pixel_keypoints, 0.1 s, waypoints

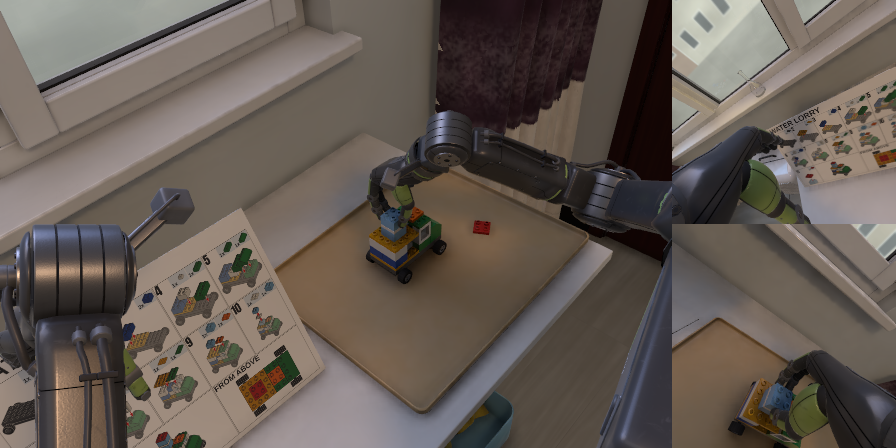R 98 -15 1048, 8 76 65, -66 -45 61, 25, tips 14 24 124, 24 64 125, 6 65 123, -10 42 56, -22 41 51. L -232 135 581, 10 73 68, 84 31 -45, 96, tips 15 12 123, 21 -106 124, 4 -106 125, -13 -107 122, -28 -104 102. Base. Camera 835, -9 -73 -67

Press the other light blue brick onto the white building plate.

R554414506562501512550489503t505535487i497482494m499486494r499500501l501499501 L210581503303742502225669502 B500500500
